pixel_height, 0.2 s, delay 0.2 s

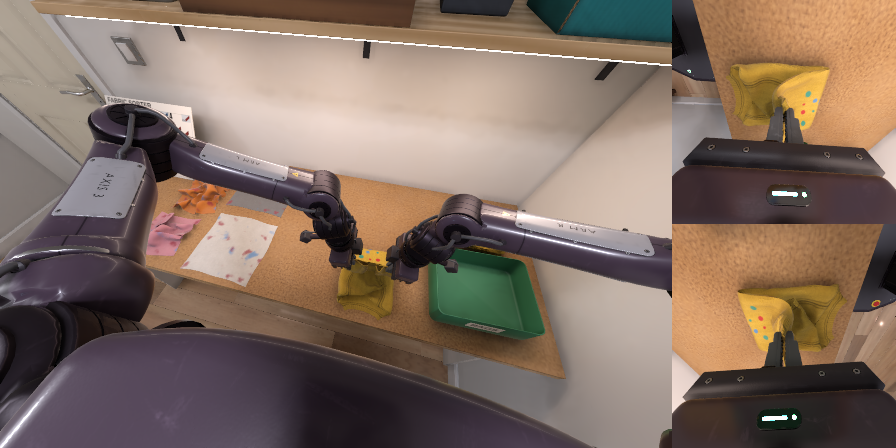R 153 581 270, -18 96 19, -24 15 -96, 4. L 44 582 296, 25 96 8, 20 -13 97, 3. Base. Camera 712, 0 81 59, 100 0 0

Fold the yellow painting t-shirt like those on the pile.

R386281086500500500499 L348272086500500500499 B500500500
